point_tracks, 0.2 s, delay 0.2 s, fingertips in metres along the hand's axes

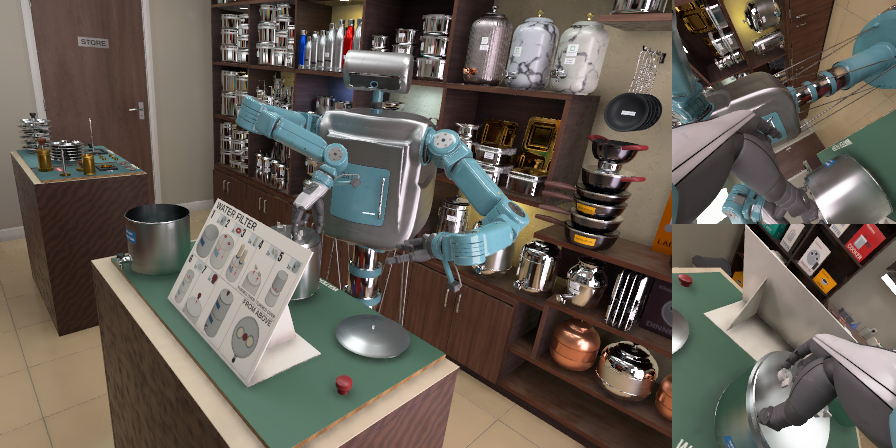R -81 22 1202, -7 94 33, -75 17 -64, 45, tips 15 6 124, 17 87 126, 7 43 74. L 154 74 1125, -90 18 40, -34 26 -90, 71, tips 16 12 123, 15 -105 124, 6 -44 74. Base. Camera 632, 7 -94 -34
0: (307.6, 189.0, 1.162)
1: (314.7, 229.0, 1.223)
2: (296.2, 233.3, 1.182)
3 thumb: (0.015, 0.006, 0.124)
4 index: (0.017, 0.087, 0.126)
5 middle: (0.007, 0.043, 0.074)
10: (440.9, 244.2, 1.078)
11: (390.5, 257.8, 1.084)
12: (398.3, 246.4, 1.166)
13 thumb: (0.016, 0.012, 0.123)
14 index: (0.015, -0.105, 0.124)
15 middle: (0.006, -0.044, 0.074)
base: (0.000, 0.000, 0.000)

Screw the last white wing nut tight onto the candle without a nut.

0: (305.7, 187.8, 1.172)
1: (313.0, 227.5, 1.233)
2: (294.0, 231.8, 1.191)
3 thumb: (0.015, 0.005, 0.124)
4 index: (0.015, 0.091, 0.125)
5 middle: (0.007, 0.044, 0.074)
10: (440.7, 244.0, 1.078)
11: (390.4, 257.7, 1.085)
12: (398.2, 246.3, 1.167)
13 thumb: (0.015, 0.011, 0.123)
